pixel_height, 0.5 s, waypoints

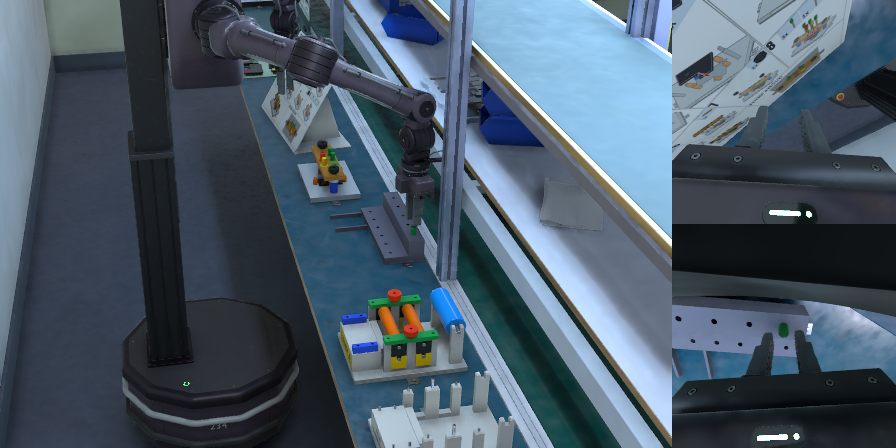R 184 1133 2114, 0 100 0, 36 0 -93, 25. L -152 1080 2836, 0 100 0, -48 0 -88, 37. Base. Camera 1238, 0 48 88, 100 0 0

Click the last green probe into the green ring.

R413227075500500500475 L285087158500500500500 B500500500
